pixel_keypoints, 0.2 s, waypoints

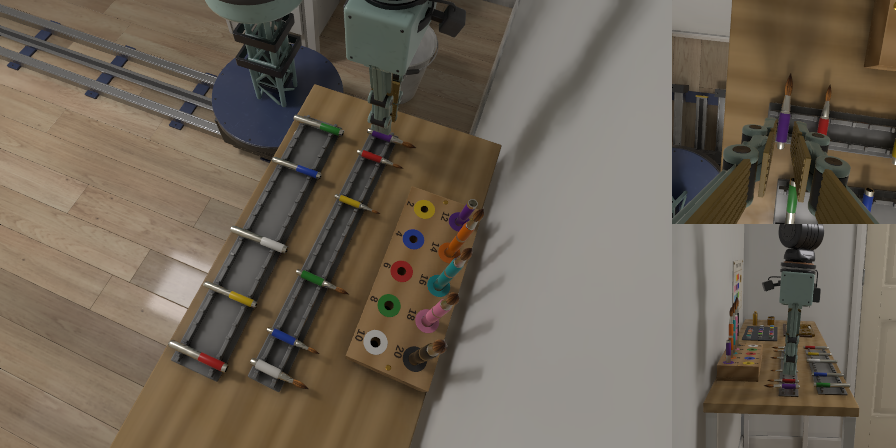R 83 -183 673, 6 38 92, -41 85 -33, 17. Camera 1427, -1 -39 -92

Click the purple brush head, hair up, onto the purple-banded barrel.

R557257507553326506544350505
